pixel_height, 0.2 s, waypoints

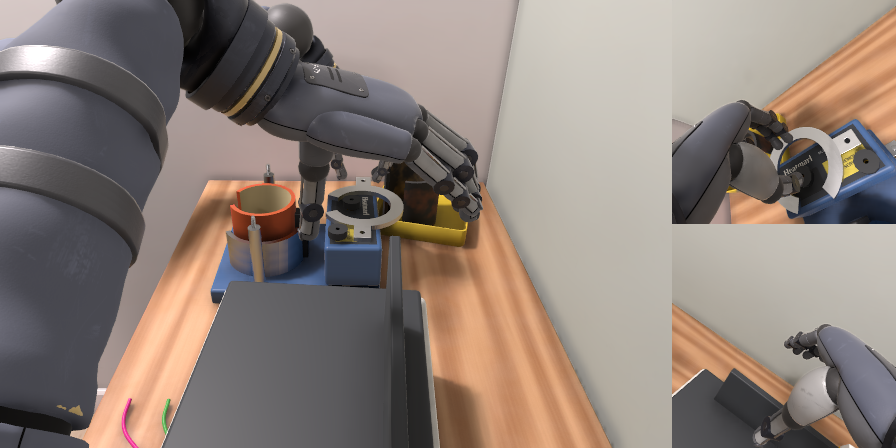R 35 202 340, 21 97 15, 97 -23 11, 96, tips 15 -12 123, 21 106 124, 4 106 125, -13 107 122, -28 104 102. L 36 346 691, -1 100 -1, -100 -1 2, 36, tips 15 -21 125, 23 -72 126, 6 -72 125, -10 -40 65, -21 -39 59. Base. Camera 517, 0 54 84, 100 0 0

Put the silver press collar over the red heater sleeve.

R380207316 L388176158500500499501t500500500i500501500m500500500r500500501l500500500 B500500500
